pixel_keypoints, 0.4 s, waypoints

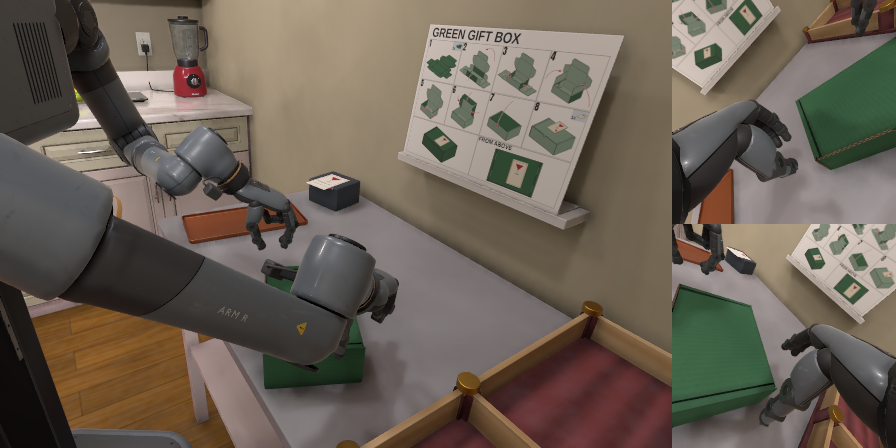R 35 149 629, -2 80 60, 52 -50 69, 96, tips 17 -10 123, 29 102 125, 6 104 124, -13 40 66. L -127 34 837, 0 88 48, -95 14 -26, 27, tips 17 -24 124, 25 -68 125, 6 -69 125, -13 -40 67. Base. Camera 529, 4 -89 -45

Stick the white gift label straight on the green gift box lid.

R494557471473687480519616466t500500500i500502500m500500500r500500499 L443413609436492602453486604t500498500i500502500m500502500r500500499
